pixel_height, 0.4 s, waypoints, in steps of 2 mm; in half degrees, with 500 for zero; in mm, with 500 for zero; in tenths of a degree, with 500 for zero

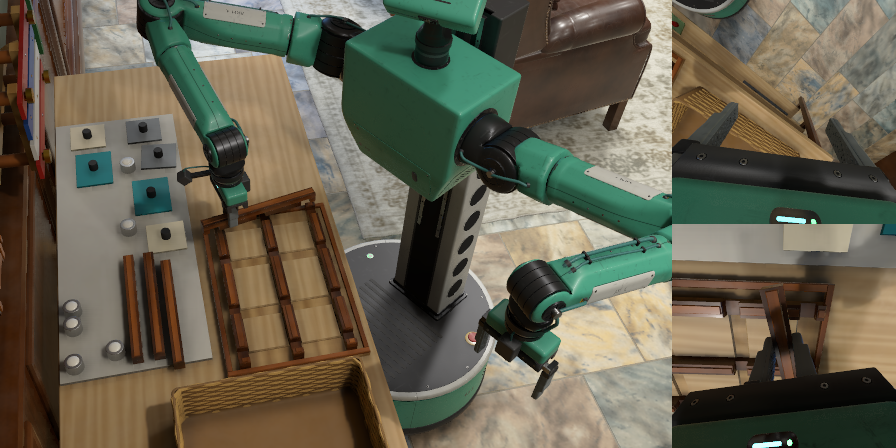R -172 1325 1224, 0 100 0, -44 0 90, 21. L 341 1135 729, 0 100 0, 70 0 -72, 110. Base. Camera 2195, 4 74 67, 100 -5 0

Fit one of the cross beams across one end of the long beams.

R235209426500523500479 L508366530500500500500 B500500500
